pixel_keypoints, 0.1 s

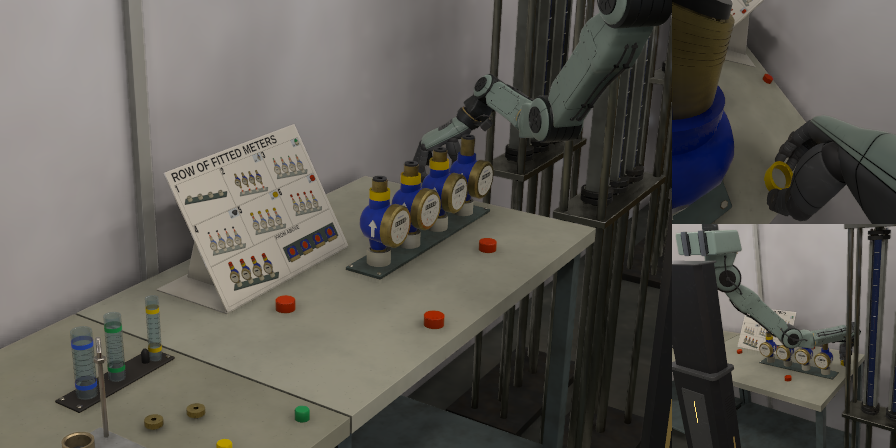R 256 -110 2721, -1 93 37, -99 -5 9, 38, tips 19 25 149, 31 82 151, 8 82 150, -14 49 72. Base. Camera 941, 0 -93 -37

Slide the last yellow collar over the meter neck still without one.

R605347491611416491594415492t501511498i499493499m500497499r500501497 B500500500
